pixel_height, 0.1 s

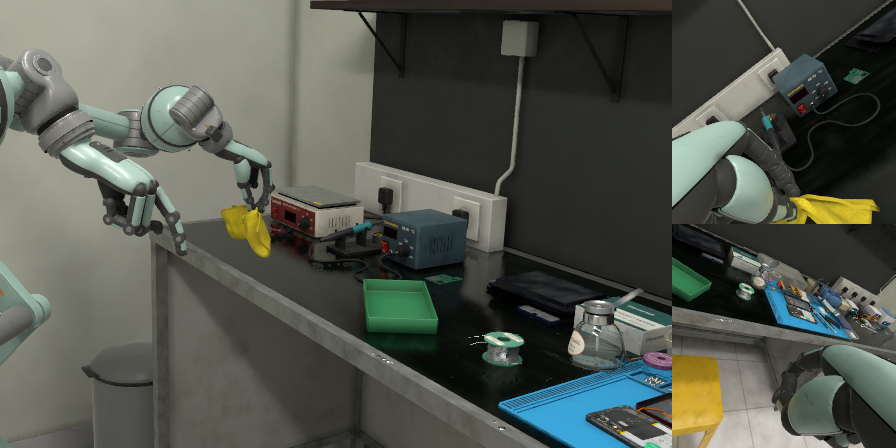R -240 268 946, 1 100 0, 99 -1 -10, 0, tips 33 78 94, 29 109 121, 5 40 64, -10 38 59. L -145 335 1516, 6 100 5, -83 8 -56, 0, tips 14 -45 125, 24 -59 126, 7 -61 125, -10 -43 56. Camera 460, 1 23 97, 100 -4 0

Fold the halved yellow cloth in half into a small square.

R126248192t500500500i500500500m500500500r500500500 L256189154491500514500t502486495i498508497m500505498r500501501
